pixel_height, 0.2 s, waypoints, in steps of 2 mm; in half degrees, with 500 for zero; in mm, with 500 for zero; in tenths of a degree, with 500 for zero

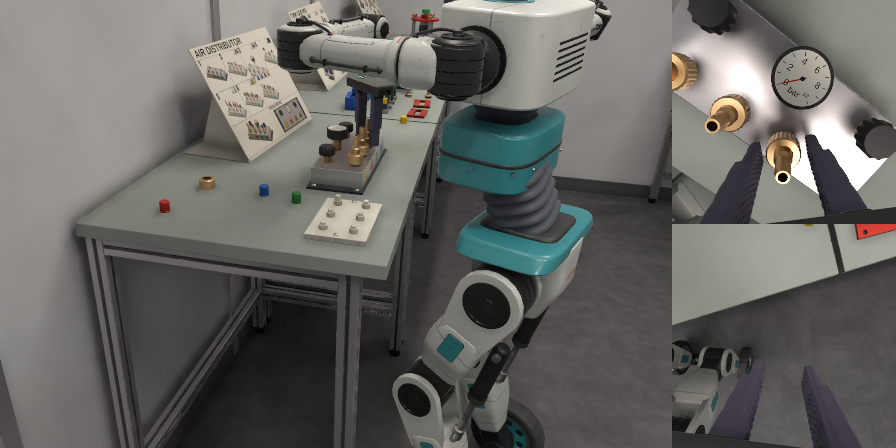R 377 362 1688, 0 100 0, 63 0 78, 40. L 87 459 1452, 0 100 0, -53 0 85, 47. Base. Camera 1390, 1 43 90, 100 -2 0

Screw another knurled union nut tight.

R470079514 L366137465500500500499 B500500500
